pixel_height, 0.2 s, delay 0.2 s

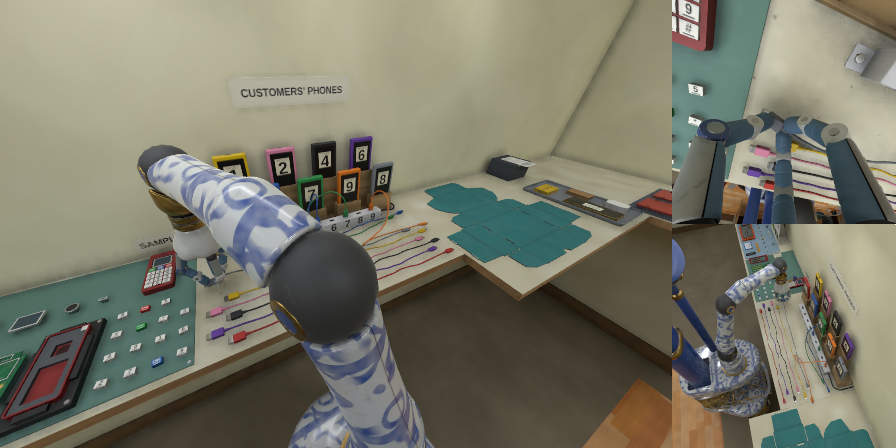R -266 382 341, -1 100 1, 96 1 28, 10, tips 0 -22 145, 9 3 144, -8 4 145. Base. Head -26 35. Camera 416, 0 57 82, 100 0 0

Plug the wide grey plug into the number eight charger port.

R215275039500500500490t500511495i486493491m515492490 B500500500
